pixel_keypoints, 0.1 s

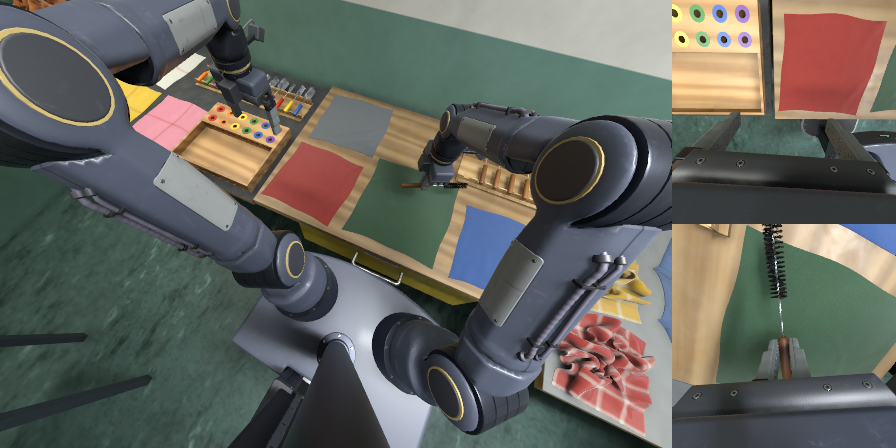R 261 -118 674, 0 40 91, 0 91 -40, 13. L -195 -255 560, 0 41 91, 87 45 -20, 110. Base. Head 30 66. Camera 1464, 0 -40 -92

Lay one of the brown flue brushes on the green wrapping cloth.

R594406492578441491578451496 L400269500441358500399329500 B500500500
